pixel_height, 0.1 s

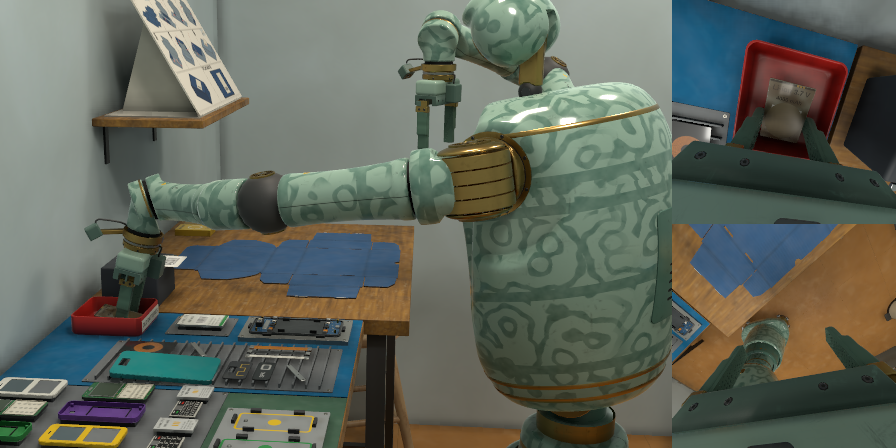R 204 255 1849, 0 100 0, 52 0 85, 110. L -365 522 1551, -24 97 3, 9 0 100, 55. Base. Camera 548, 0 23 97, 100 -1 0

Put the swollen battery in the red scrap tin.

R435139293 L127315018500500500494 B500500500
